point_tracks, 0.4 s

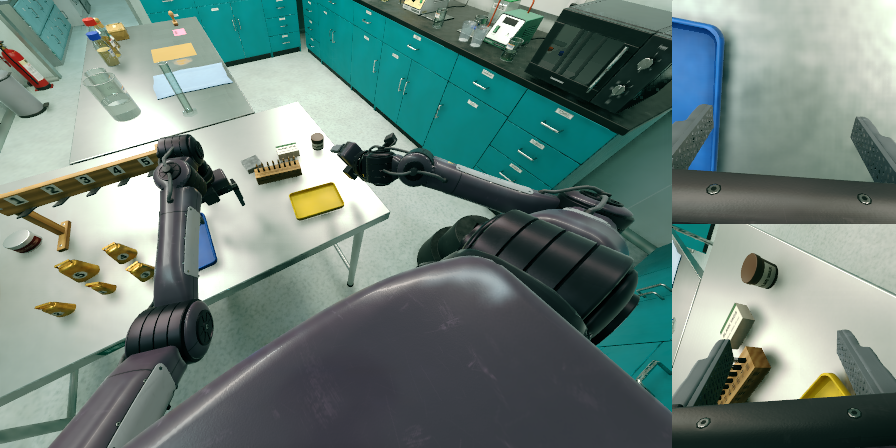R 27 -197 688, -37 -34 87, 69 53 50, 82. L -335 -41 656, -1 54 84, 83 -47 31, 110. Camera 581, 0 -54 -84
0: (362.2, 162.8, 0.583)
1: (332.2, 147.1, 0.662)
2: (354.4, 169.5, 0.713)
10: (200.6, 180.3, 0.556)
11: (242.0, 199.5, 0.677)
12: (198.1, 219.3, 0.636)

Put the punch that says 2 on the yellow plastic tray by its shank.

0: (350.0, 158.8, 0.597)
1: (330.8, 138.4, 0.678)
2: (345.8, 164.4, 0.724)
10: (199.9, 180.2, 0.555)
11: (241.8, 199.4, 0.676)
12: (198.0, 219.3, 0.636)
